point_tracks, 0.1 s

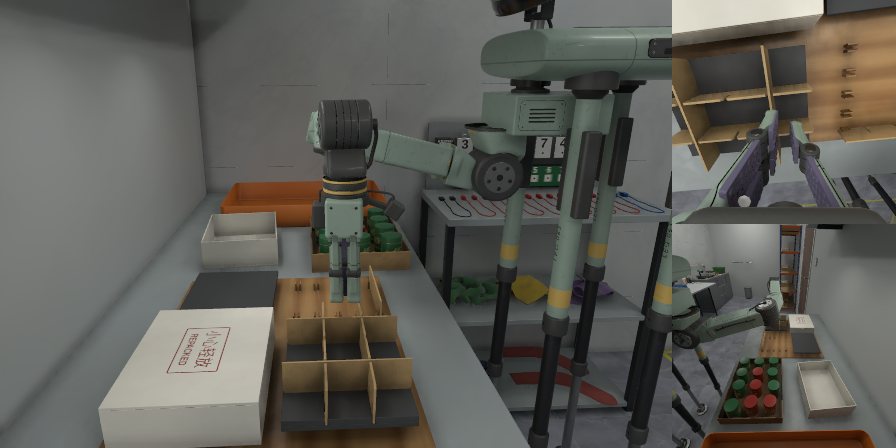R 15 98 735, 1 95 30, 6 -30 95, 13. Base. Camera 440, -1 -95 -30
0: (344.1, 211.6, 0.699)
1: (344.2, 291.8, 0.719)
2: (345.1, 282.5, 0.751)
base: (0.000, 0.000, 0.000)

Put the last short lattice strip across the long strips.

0: (347.9, 206.4, 0.718)
1: (346.2, 284.6, 0.739)
2: (350.3, 276.1, 0.769)
